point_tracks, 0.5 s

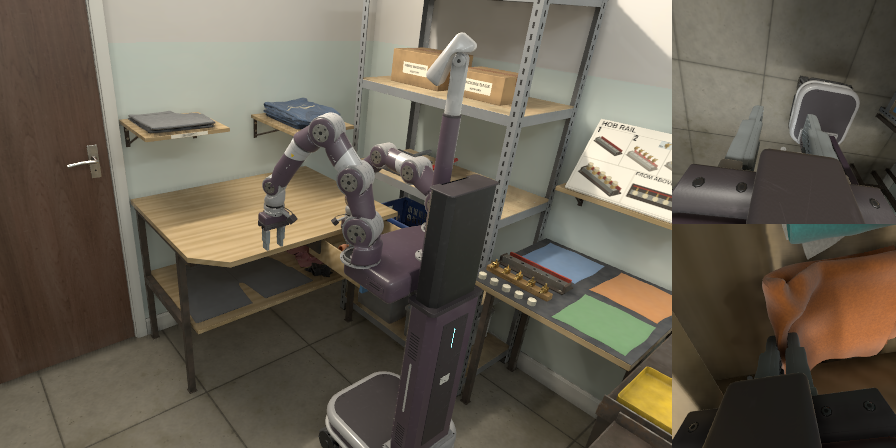R 64 96 2149, -6 91 42, 62 36 -69, 10. L -217 69 1668, -8 88 46, 78 -23 58, 45. Base. Camera 1744, 6 -90 -43
0: (351.3, 220.0, 2.098)
1: (347.2, 243.2, 2.159)
2: (351.5, 245.8, 2.138)
10: (273.0, 211.9, 1.613)
11: (280.1, 240.6, 1.687)
12: (264.0, 245.3, 1.649)
base: (0.000, 0.000, 0.000)

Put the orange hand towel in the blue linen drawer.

0: (350.6, 219.8, 2.101)
1: (346.3, 242.7, 2.163)
2: (350.0, 245.1, 2.146)
10: (273.0, 211.8, 1.613)
11: (280.1, 240.6, 1.687)
12: (264.0, 245.3, 1.649)
